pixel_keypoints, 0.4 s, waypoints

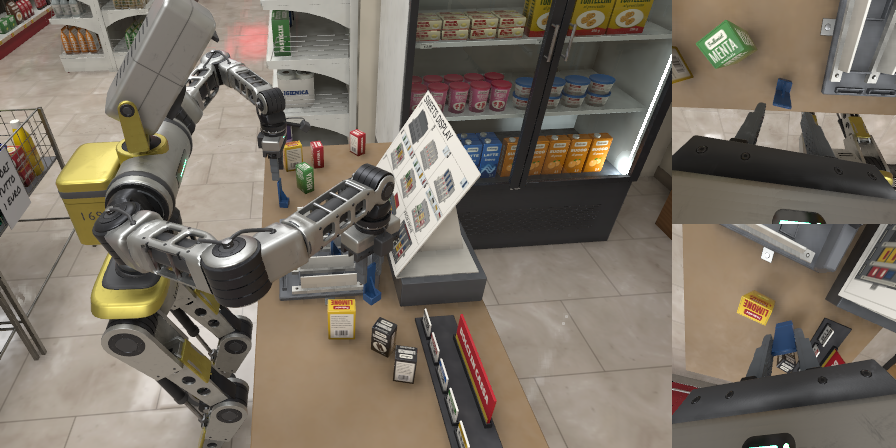R 67 97 977, 1 80 60, 76 -40 51, 29. L -165 -151 1387, 1 79 61, -10 60 -79, 50. Base. Camera 844, -1 -79 -61

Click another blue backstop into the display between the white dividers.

R508451586506528578509512582 L438362500 B500500500
